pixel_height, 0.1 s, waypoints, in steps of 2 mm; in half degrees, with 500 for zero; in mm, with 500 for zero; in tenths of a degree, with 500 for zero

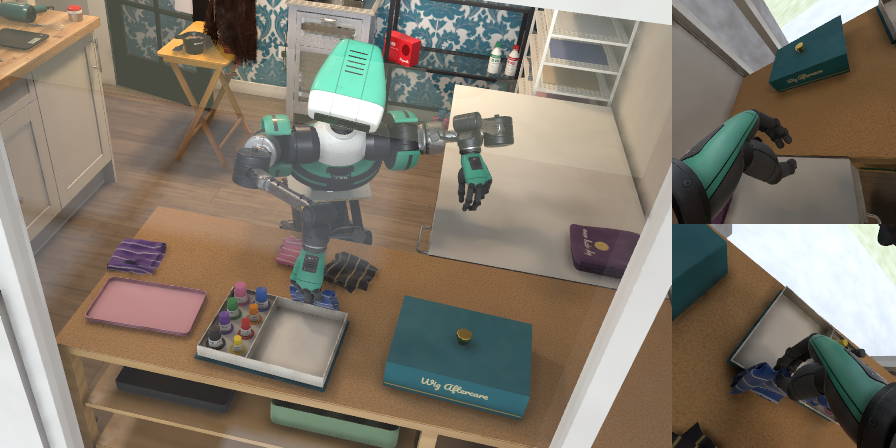R 27 1094 1200, 9 94 34, -24 35 -90, 0, tips 15 41 123, 25 53 125, 5 53 124, -10 42 56, -22 42 51. L 430 1003 1507, -1 100 1, -28 -1 96, 24, tips 15 -27 124, 24 -66 125, 6 -66 125, -10 -40 66, -22 -39 59. Base. Camera 1993, 4 59 81, 100 -7 0

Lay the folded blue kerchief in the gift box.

R309315433491500502500t502518492i497491496m500491495r500500500l500500501 L464202495501500500501t500500500i500500500m500499500r500500500l500500499 B500500500
